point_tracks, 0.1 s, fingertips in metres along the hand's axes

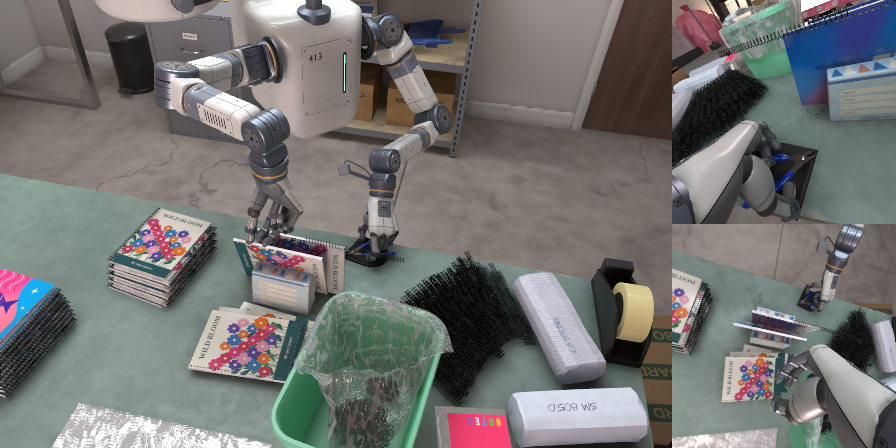R -143 24 1033, -40 89 21, 54 5 84, 18, tips 15 30 124, 24 64 125, 6 63 125, -10 40 66, -21 39 59. L 70 64 1378, -29 76 59, -22 -65 73, 32, tips 15 -14 108, 16 -79 109, 6 -43 74, -10 -40 65, -22 -40 59. Camera 977, 0 -75 -66
0: (281.4, 176.2, 1.008)
1: (249.7, 235.7, 1.017)
2: (263.4, 236.3, 1.049)
3 thumb: (0.015, 0.030, 0.124)
4 index: (0.024, 0.064, 0.125)
5 middle: (0.006, 0.063, 0.125)
6 ring: (-0.010, 0.040, 0.066)
7 little: (-0.021, 0.039, 0.059)
10: (379.8, 211.3, 1.308)
11: (360.8, 242.0, 1.397)
12: (366.3, 256.6, 1.359)
13 thumb: (0.015, -0.014, 0.108)
14 index: (0.016, -0.079, 0.109)
15 middle: (0.006, -0.043, 0.074)
16 ring: (-0.010, -0.040, 0.065)
17 little: (-0.022, -0.040, 0.059)

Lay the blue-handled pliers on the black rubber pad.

0: (281.4, 176.1, 1.008)
1: (249.7, 235.7, 1.017)
2: (263.4, 236.2, 1.049)
4 index: (0.024, 0.063, 0.125)
10: (379.0, 203.4, 1.292)
11: (359.8, 234.9, 1.381)
12: (365.4, 249.5, 1.343)
14 index: (0.016, -0.080, 0.109)
15 middle: (0.006, -0.043, 0.075)
16 ring: (-0.010, -0.040, 0.066)
17 little: (-0.021, -0.040, 0.058)
